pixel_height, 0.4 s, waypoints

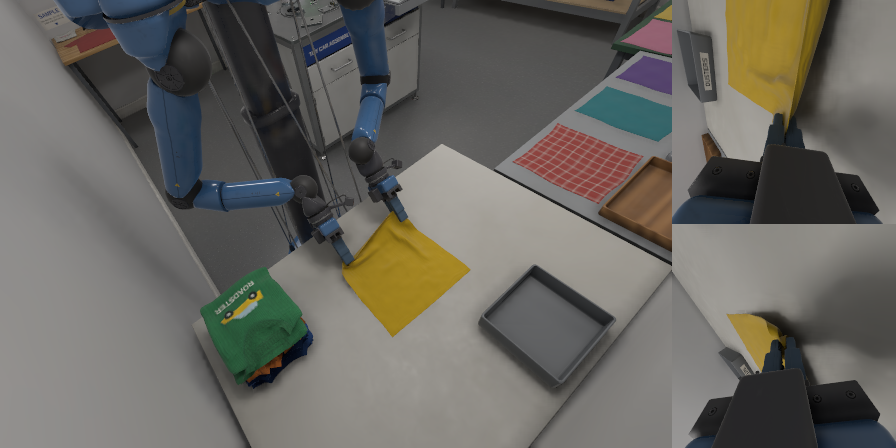R -93 764 479, 41 73 -54, -32 67 67, 9. L 69 764 606, 42 73 -54, -45 68 57, 6. Base. Camera 796, -13 78 61, 99 16 0

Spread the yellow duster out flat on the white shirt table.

R346257031500500500515 L400216032500500500515 B500500500
